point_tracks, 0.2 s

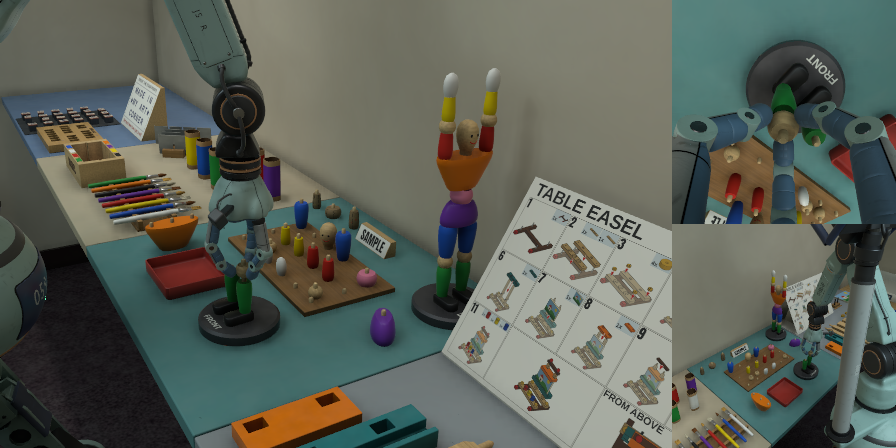R -143 65 1042, -3 92 39, -73 -29 62, 22, tips 0 -19 147, 15 9 147, -17 9 147. Base. Camera 593, 2 -92 -40
0: (240.1, 192.4, 0.995)
1: (251.0, 269.9, 1.029)
2: (233.7, 261.0, 1.055)
3: (0.000, -0.019, 0.147)
4: (0.015, 0.009, 0.147)
5: (-0.017, 0.009, 0.147)
base: (0.000, 0.000, 0.000)

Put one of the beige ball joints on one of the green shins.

0: (240.5, 195.1, 0.997)
1: (248.3, 270.7, 1.035)
2: (237.0, 264.9, 1.052)
3: (0.000, -0.017, 0.146)
4: (0.012, 0.007, 0.146)
5: (-0.013, 0.008, 0.145)
